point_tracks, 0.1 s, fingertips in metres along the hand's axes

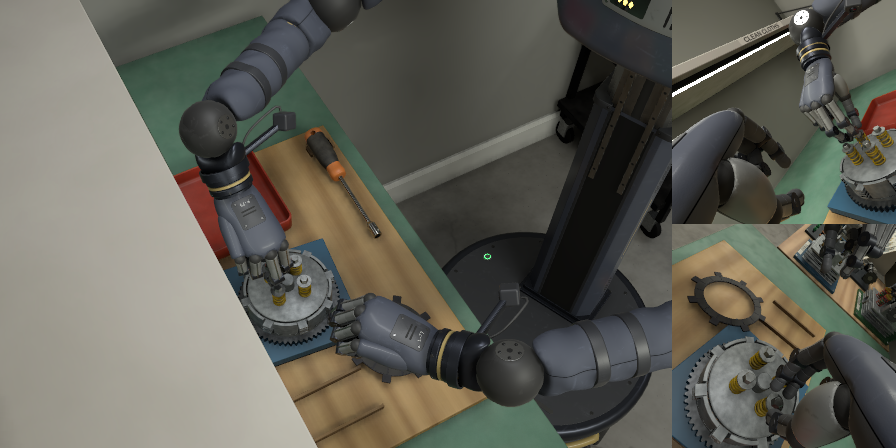R -95 55 1180, 0 56 83, 53 70 -48, 16, tips 14 32 124, 23 62 125, 6 63 126, -10 40 66, -22 40 59. L 14 133 1046, -56 24 80, 72 62 32, 13, tips 15 -27 124, 15 -66 125, 7 -43 74, -10 -40 66, -21 -39 60. Base. Camera 1117, 0 -57 -82
0: (261.5, 213.5, 1.081)
1: (261.5, 252.7, 1.189)
2: (274.0, 271.2, 1.171)
3 thumb: (0.014, 0.032, 0.124)
4 index: (0.023, 0.062, 0.125)
5 middle: (0.006, 0.063, 0.126)
6 ring: (-0.010, 0.040, 0.066)
7 little: (-0.022, 0.040, 0.059)
10: (406.0, 315.0, 0.950)
11: (355.4, 336.6, 1.051)
12: (336.9, 321.5, 1.041)
13 thumb: (0.015, -0.027, 0.124)
14 index: (0.015, -0.066, 0.125)
15 middle: (0.007, -0.043, 0.074)
16 ring: (-0.010, -0.040, 0.066)
17 little: (-0.021, -0.039, 0.060)
base: (0.000, 0.000, 0.000)

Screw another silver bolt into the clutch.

0: (261.9, 213.6, 1.081)
1: (257.7, 257.3, 1.184)
2: (278.5, 267.8, 1.174)
3 thumb: (0.015, 0.033, 0.125)
4 index: (0.023, 0.061, 0.126)
5 middle: (0.007, 0.059, 0.126)
6 ring: (-0.010, 0.040, 0.065)
7 little: (-0.021, 0.039, 0.059)
10: (406.3, 315.4, 0.950)
11: (355.7, 336.9, 1.051)
12: (337.2, 321.7, 1.041)
15 middle: (0.006, -0.043, 0.074)
